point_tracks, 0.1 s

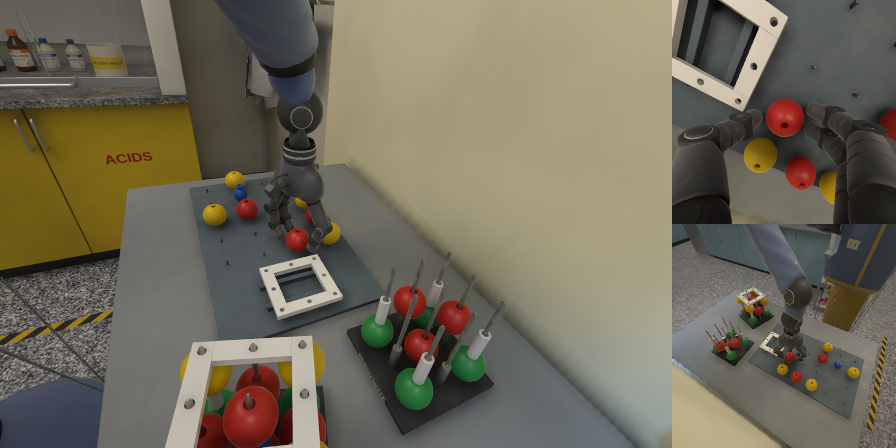R -81 25 676, -8 81 59, -79 -41 46, 57, tips 0 -41 177, 15 39 178, -15 39 178. Base. Camera 471, 9 -81 -59
0: (298.1, 185.9, 0.606)
1: (310.9, 242.4, 0.658)
2: (284.7, 227.1, 0.693)
3: (0.000, -0.041, 0.177)
4: (0.015, 0.039, 0.178)
5: (-0.015, 0.039, 0.178)
base: (0.000, 0.000, 0.000)

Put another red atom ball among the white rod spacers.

0: (298.0, 185.8, 0.605)
1: (308.8, 241.1, 0.661)
2: (286.5, 228.2, 0.691)
3: (0.000, -0.032, 0.177)
4: (0.015, 0.030, 0.178)
5: (-0.015, 0.030, 0.178)
